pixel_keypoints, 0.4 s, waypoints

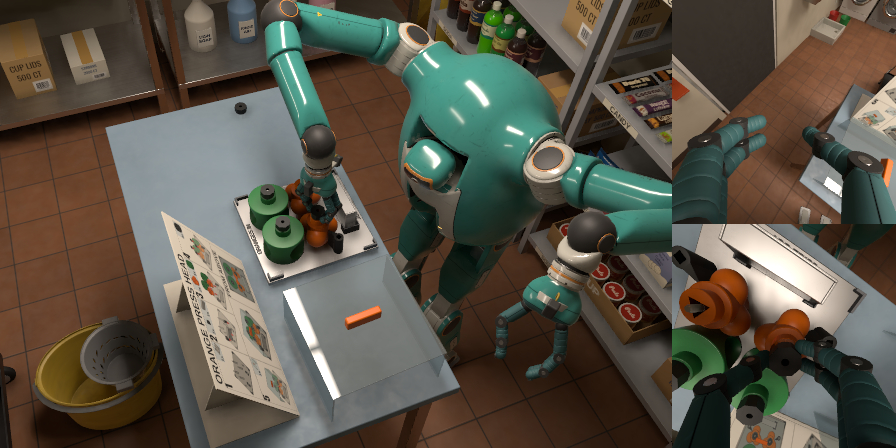R -43 -32 1606, -3 60 80, 83 46 -31, 26, tips 0 -22 145, 12 20 146, -12 23 146. L 298 222 1099, -42 88 24, -82 -48 32, 39, tips 0 29 146, 12 -27 147, -12 -27 147. Base. Camera 1376, 3 -61 -79

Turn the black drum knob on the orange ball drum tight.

R481430500477473499486484500t500512495i500493498m500490497 L716608499663685500699717498t500500500i500500500m500500500 B500500500
